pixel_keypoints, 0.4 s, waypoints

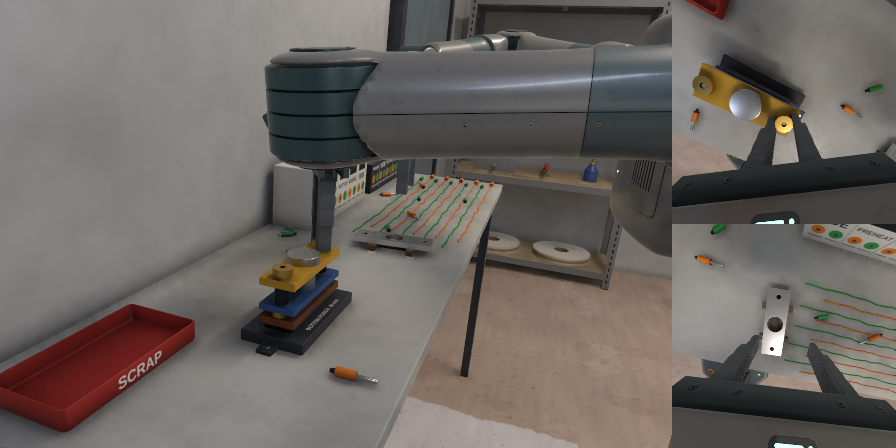R 154 -88 1165, -5 95 29, 28 -27 92, 84. L -25 26 865, -6 95 29, -23 -30 93, 28. Base. Camera 1194, 6 -95 -29

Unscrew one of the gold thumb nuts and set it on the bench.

R573358500 L488415501478519479490523522 B500500500
